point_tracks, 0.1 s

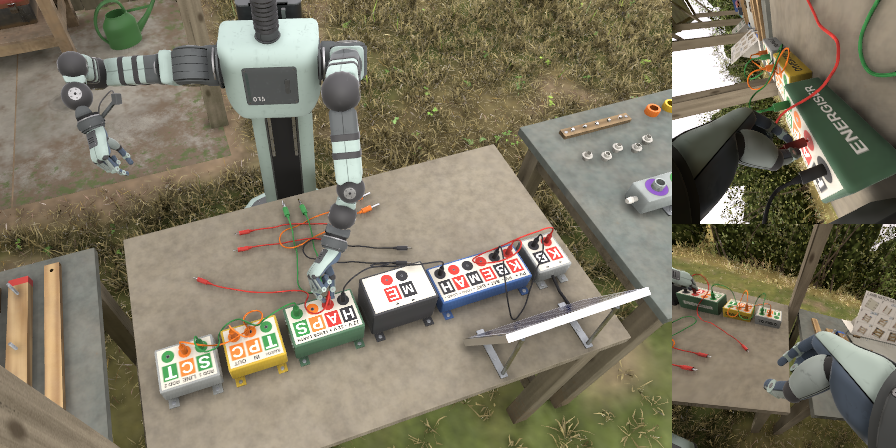R -531 -145 1317, 53 51 67, -5 81 -58, 14, tips 12 21 104, 13 58 105, 6 36 62, -8 34 55. L -19 177 1268, 31 94 16, 88 -35 33, 3, tips 14 -31 105, 15 -54 106, 6 -38 52, -9 -37 47. Base. Camera 1238, 0 -58 -81
0: (85.8, 136.2, 1.236)
1: (128.0, 160.8, 1.327)
2: (124.2, 170.8, 1.307)
3: (0.012, 0.021, 0.104)
4: (0.013, 0.058, 0.105)
5: (0.006, 0.036, 0.062)
6: (-0.008, 0.034, 0.055)
10: (311.6, 249.7, 1.250)
11: (331.4, 293.3, 1.272)
12: (323.2, 297.0, 1.265)
13: (0.014, -0.031, 0.105)
14: (0.015, -0.054, 0.106)
15: (0.006, -0.038, 0.052)
16: (-0.009, -0.037, 0.047)
base: (0.000, 0.000, 0.000)

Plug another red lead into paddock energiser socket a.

0: (85.8, 136.1, 1.236)
1: (128.0, 160.8, 1.327)
2: (124.2, 170.8, 1.307)
5: (0.005, 0.036, 0.062)
10: (307.7, 250.2, 1.241)
11: (331.2, 292.3, 1.265)
12: (322.1, 296.9, 1.259)
13: (0.014, -0.028, 0.105)
14: (0.015, -0.056, 0.106)
15: (0.006, -0.038, 0.053)
16: (-0.009, -0.037, 0.046)
